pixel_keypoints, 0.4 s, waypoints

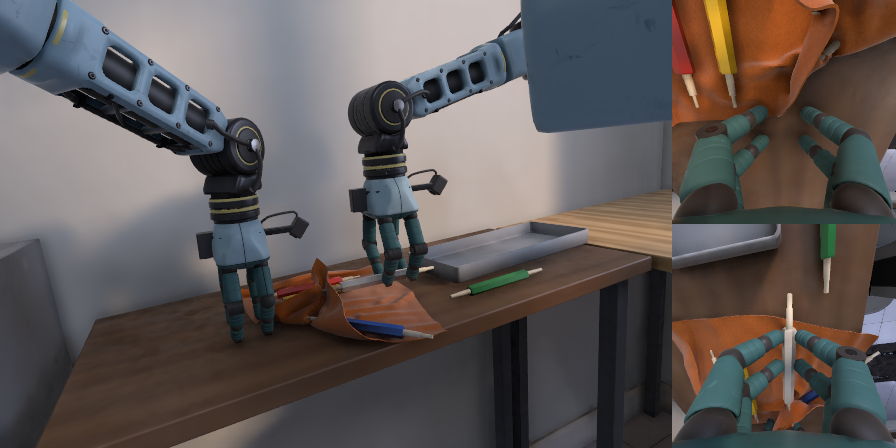R 82 66 544, 11 98 18, 29 14 -95, 10, tips 19 -7 130, 19 18 131, -19 19 131, -19 -7 130. L -114 125 496, 8 98 18, 37 14 -92, 33, tips 18 25 130, 19 -25 131, -19 -25 131, -19 25 131. Base. Camera 216, -11 -98 -18

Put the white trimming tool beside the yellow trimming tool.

R559438514570554514577560531t500508496i500487495m500487495r500510495 L401510501416657495409633503t500500501i500497500m500500500r500500500 B500500500
